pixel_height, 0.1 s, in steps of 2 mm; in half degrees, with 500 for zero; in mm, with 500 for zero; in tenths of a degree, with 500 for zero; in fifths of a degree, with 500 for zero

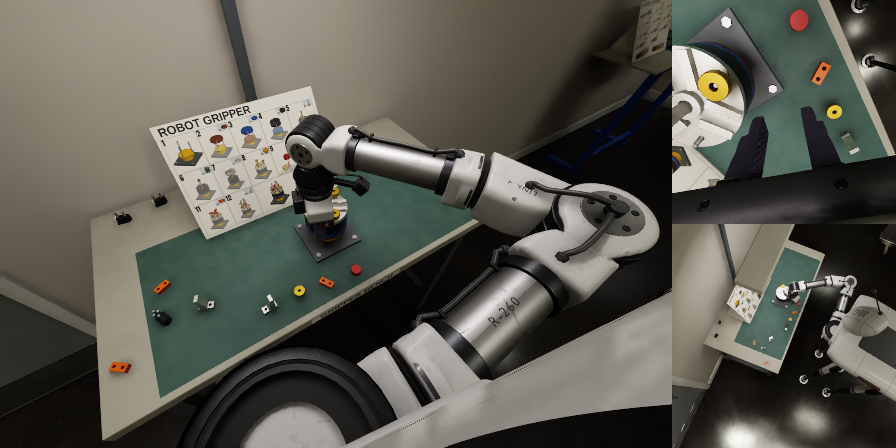R -38 476 370, 0 100 1, 20 1 -98, 33. Base. Head -21 51. Camera 1471, 0 78 63, 100 0 0

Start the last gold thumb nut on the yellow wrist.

R305257476500452500513 B500500500
